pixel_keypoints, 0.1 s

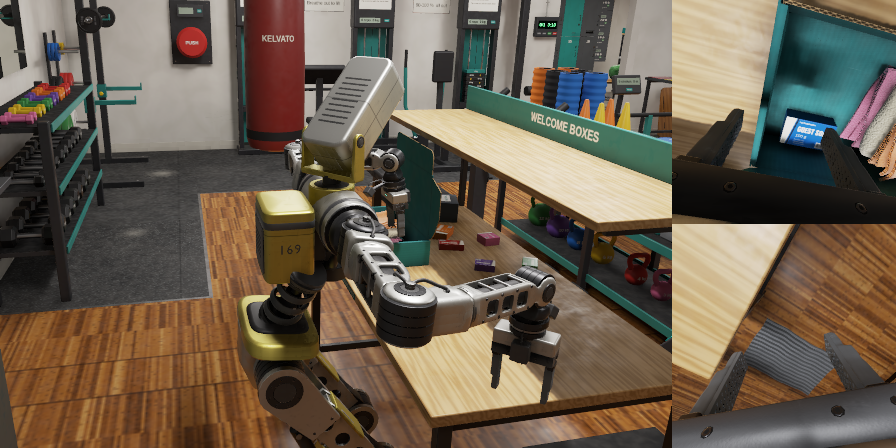R 342 306 1177, -2 94 33, 85 19 -49, 80. L 180 10 1898, 9 93 36, -24 -33 91, 81. Base. Camera 750, 2 -94 -33

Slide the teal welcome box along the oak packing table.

L559453493553502490563518494 B500500500
